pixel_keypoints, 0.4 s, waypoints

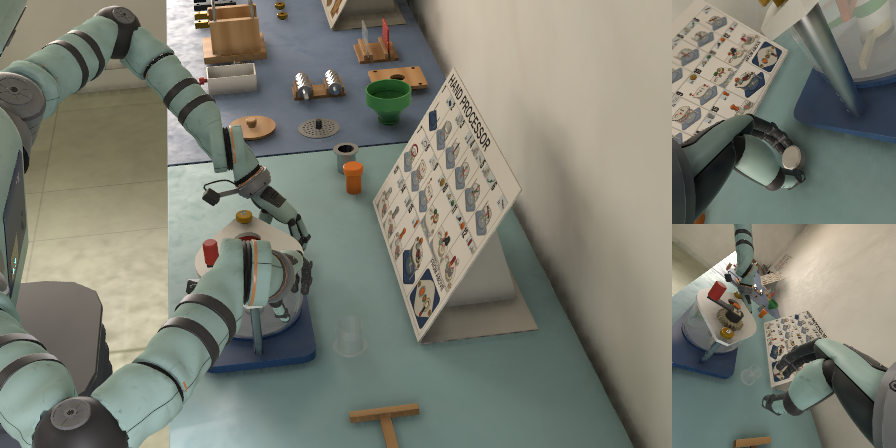R -59 103 1448, 14 67 73, 36 -72 60, 36, tips 12 15 105, 20 63 105, 5 64 106. L -94 42 1900, 3 84 55, -93 -18 32, 31, tips 13 -17 104, 20 -60 105, 5 -62 105. Base. Camera 1082, -4 -84 -55

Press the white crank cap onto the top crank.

R439523501447639499463587502t500500500i500499500m500500500 L441448500438533498453537501t499499500i500502500m500508500 B500500500
